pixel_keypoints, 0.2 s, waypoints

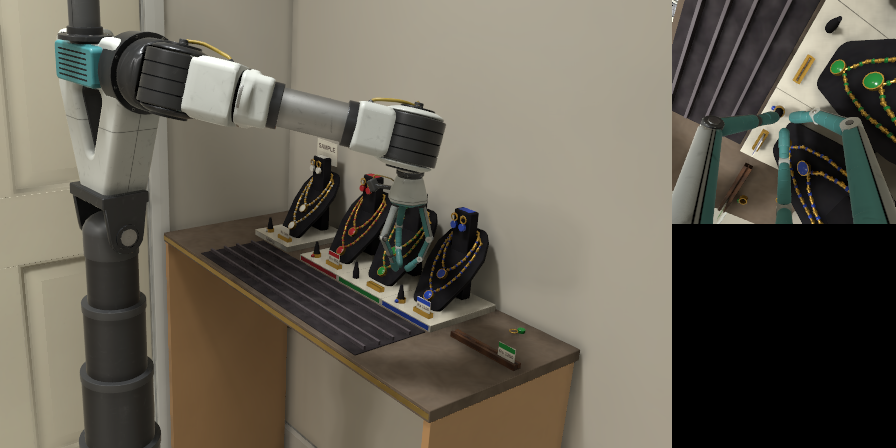R 143 90 1705, -7 95 31, 79 -14 59, 16, tips 0 -14 199, 12 7 199, -12 8 199. Base. Camera 722, 4 -95 -32

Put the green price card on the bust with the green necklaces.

R593495466582577467592573465t500500500i499500500m500500500 B500500500
